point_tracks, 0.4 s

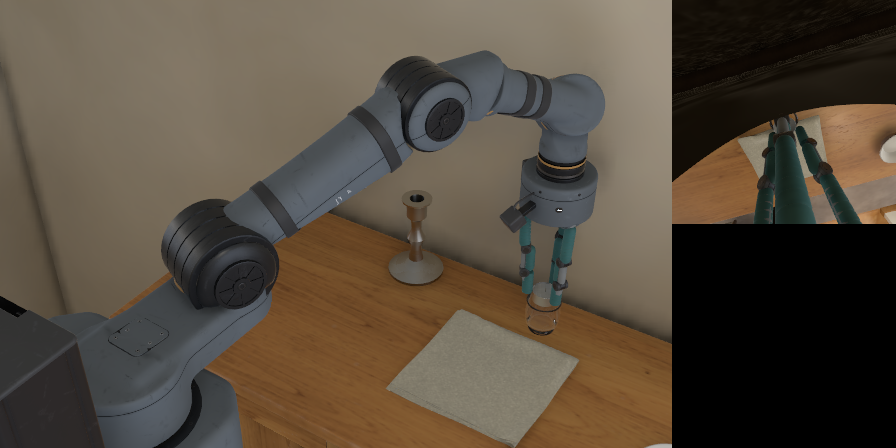R 307 90 1376, 3 82 58, 99 7 -15, 37. Base. Camera 964, -4 -81 -58
0: (553.4, 217.2, 1.306)
1: (525.4, 283.0, 1.380)
2: (565.0, 285.9, 1.372)
base: (0.000, 0.000, 0.000)

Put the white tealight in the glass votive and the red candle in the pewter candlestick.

0: (552.0, 225.3, 1.314)
1: (525.3, 290.3, 1.388)
2: (562.9, 293.1, 1.379)
